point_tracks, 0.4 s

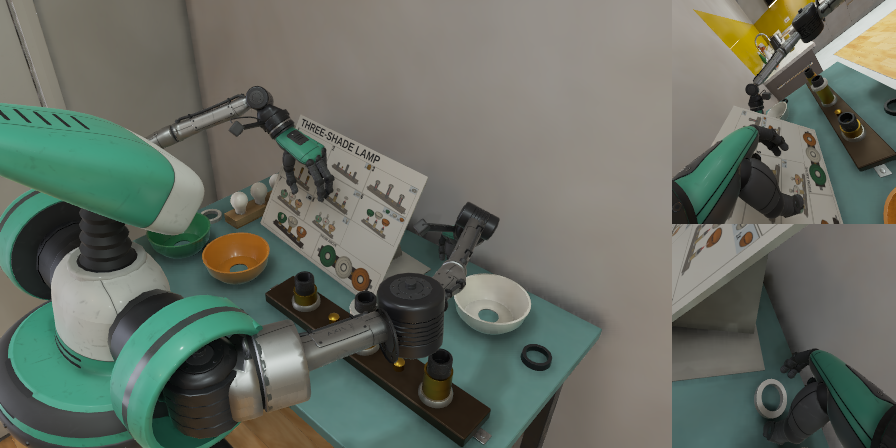R 254 96 1231, 2 83 56, 0 -56 83, 72, tips 15 3 124, 24 90 125, 6 90 125, -10 40 66, -21 39 60. L -60 -72 1207, 14 86 50, -80 -20 56, 65, tips 15 -7 124, 24 -86 125, 6 -86 125, -10 -40 66, -22 -39 59. Base. Camera 823, -1 -82 -57
0: (454.2, 221.8, 1.163)
1: (452.2, 279.5, 1.193)
2: (445.1, 253.6, 1.269)
3: (0.015, 0.003, 0.124)
4: (0.024, 0.090, 0.125)
5: (0.006, 0.090, 0.125)
6: (-0.010, 0.040, 0.066)
7: (-0.021, 0.039, 0.060)
10: (298.1, 139.0, 1.147)
11: (292.8, 187.0, 1.231)
12: (322.8, 193.3, 1.183)
13: (0.015, -0.007, 0.124)
14: (0.024, -0.086, 0.125)
15: (0.006, -0.086, 0.125)
16: (-0.010, -0.040, 0.066)
17: (-0.022, -0.039, 0.059)
base: (0.000, 0.000, 0.000)

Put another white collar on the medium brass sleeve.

0: (452.7, 231.3, 1.177)
1: (450.7, 288.2, 1.207)
2: (443.7, 261.9, 1.283)
6: (-0.010, 0.041, 0.066)
7: (-0.021, 0.039, 0.059)
10: (298.2, 139.1, 1.147)
11: (292.9, 187.1, 1.230)
12: (322.9, 193.3, 1.183)
14: (0.024, -0.087, 0.125)
17: (-0.021, -0.039, 0.059)
